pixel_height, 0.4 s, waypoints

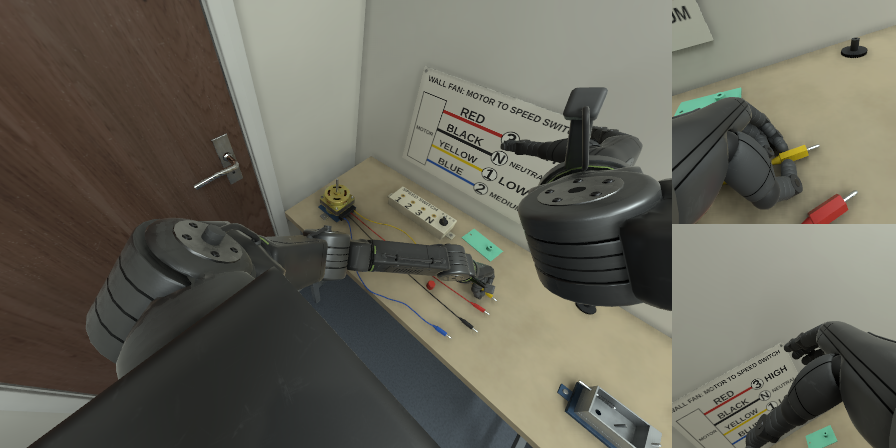R 263 186 273, -1 37 93, 99 -10 5, 81, tips 13 -10 103, 18 89 104, 3 90 105, -11 90 102, -24 88 86. L 397 658 280, 34 87 -37, -74 1 -67, 3, tips 14 -27 90, 15 -48 92, 5 -37 63, -8 -34 55, -18 -33 50. Camera 657, 0 79 61, 100 0 0

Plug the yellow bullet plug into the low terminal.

R551140471 L487284031515504506497t503482490i503516489m500500495r500500497l501499498
